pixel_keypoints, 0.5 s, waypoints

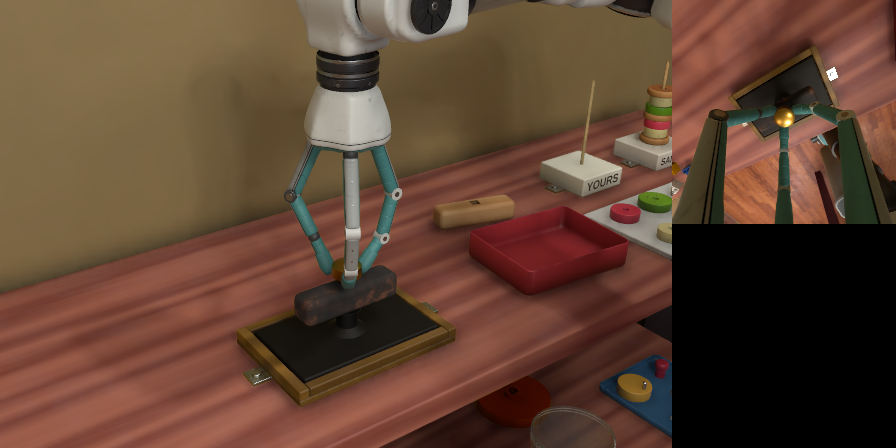R 11 47 864, 0 90 45, 90 19 -38, 26, tips 0 -19 199, 18 10 199, -16 9 200. Camera 526, 0 -89 -45

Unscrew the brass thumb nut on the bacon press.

R510408501486564492533564511t500499500i501501500m499500500
